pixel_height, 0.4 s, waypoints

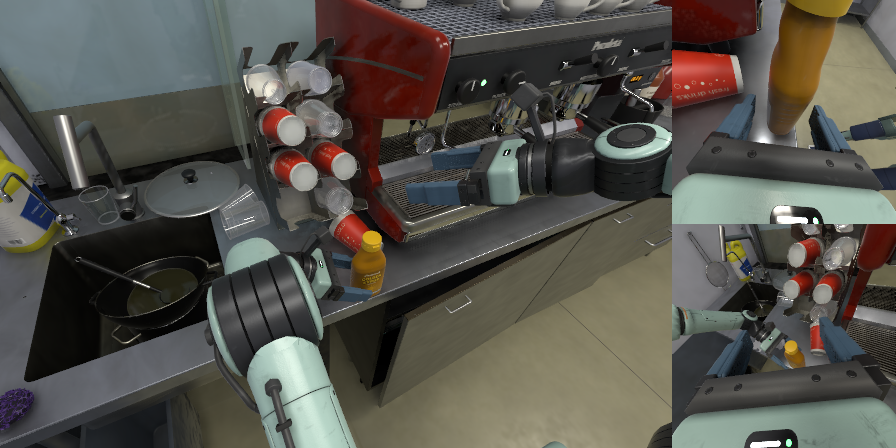R 143 289 404, -78 43 46, 53 4 85, 94. L 56 581 429, 84 50 22, 26 0 -97, 76. Camera 631, 1 70 72, 100 -1 0

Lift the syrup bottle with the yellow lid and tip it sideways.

R428175341 L367280034500500500500
